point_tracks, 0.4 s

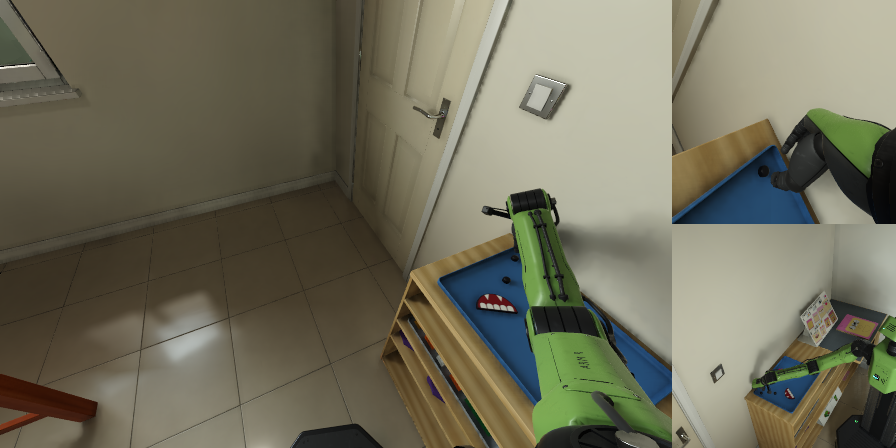R 535 57 741, 23 81 55, 68 -53 50, 19, tips 15 23 125, 15 70 125, 7 44 75, -10 40 66. Base. Head -7 46. Camera 638, 0 -70 -72
0: (526.9, 207.9, 0.675)
1: (517.1, 246.4, 0.731)
2: (521.3, 238.8, 0.751)
3: (0.015, 0.023, 0.125)
4: (0.015, 0.070, 0.125)
5: (0.007, 0.044, 0.075)
6: (-0.010, 0.040, 0.066)
base: (0.000, 0.000, 0.000)
head: (-0.116, 0.799)

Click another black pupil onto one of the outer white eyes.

0: (523.3, 221.0, 0.700)
1: (513.7, 257.5, 0.755)
2: (517.9, 249.9, 0.775)
3: (0.015, 0.024, 0.125)
4: (0.015, 0.071, 0.126)
